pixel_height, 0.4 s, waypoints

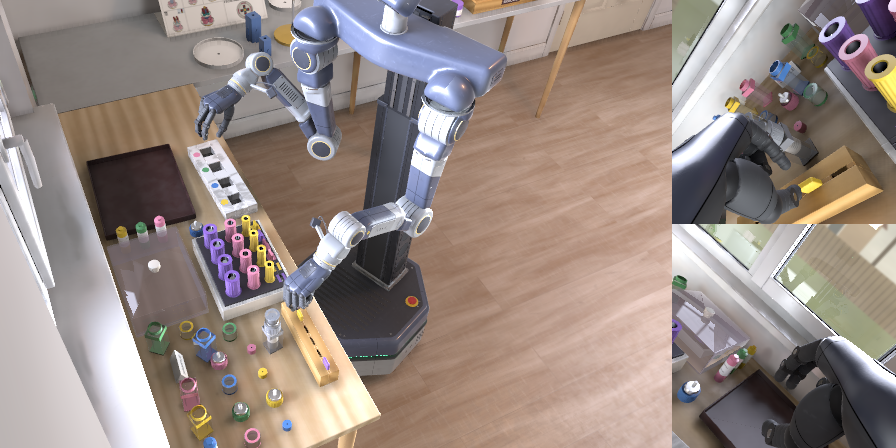R -271 1205 1415, -30 90 -31, -64 -43 -63, 42, tips 15 18 124, 24 75 126, 6 75 125, -10 40 66, -22 39 60. L -4 1338 939, 1 98 -19, 87 9 49, 9, tips 15 -30 124, 15 -63 125, 6 -44 74, -10 -40 66, -22 -39 59. Base. Camera 1442, 5 74 67, 100 -7 0

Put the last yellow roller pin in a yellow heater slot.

R211132237500500500499t500500500i500500500m500500500r500500500l500500500 L298312070500500500499t500500500i500500500m500500499r500500500l500500500 B500500500
